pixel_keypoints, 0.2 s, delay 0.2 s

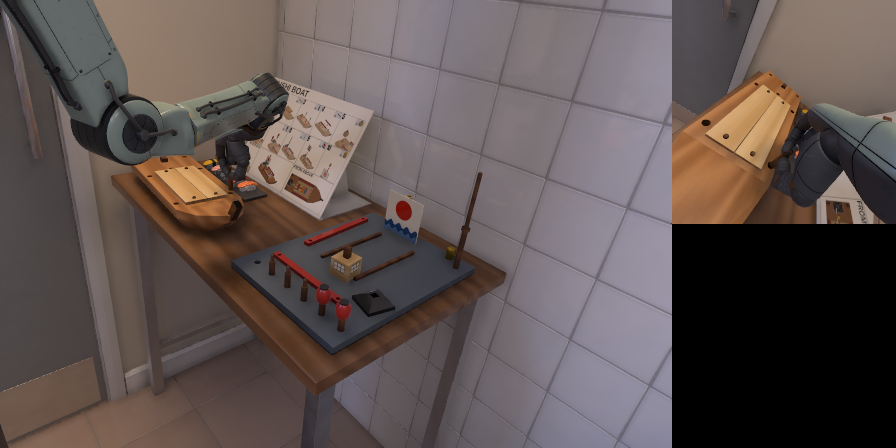R -255 -111 1121, -10 88 46, -61 -42 67, 1, tips 22 41 128, 25 68 131, 8 54 76, -14 51 67. Base. Camera 1372, 10 -88 -46

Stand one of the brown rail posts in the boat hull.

R397366504396437506395435501t501504498i501496498m500500500r500500500 B500500500
